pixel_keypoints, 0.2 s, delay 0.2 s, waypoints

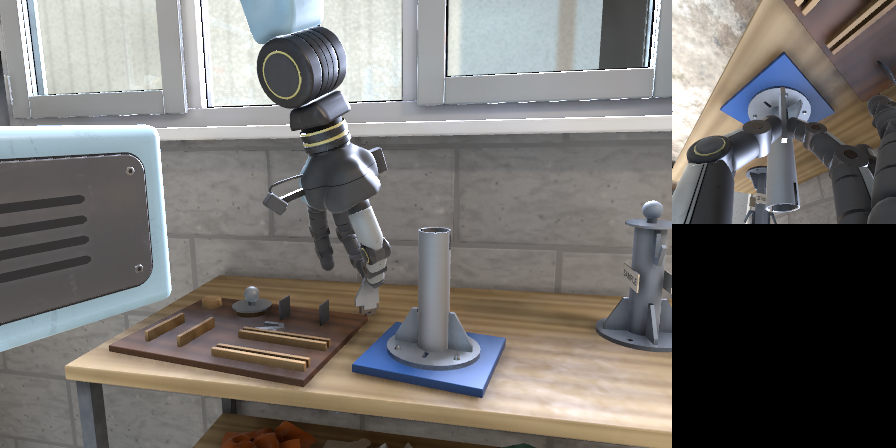R 45 61 718, 30 89 33, -35 -22 91, 0, tips 0 -13 175, 30 95 177, 0 10 177, -30 95 177. Camera 340, -2 -98 -18

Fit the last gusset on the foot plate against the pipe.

R523452485551575495543569493t500518491i500500500m500472485r500500500
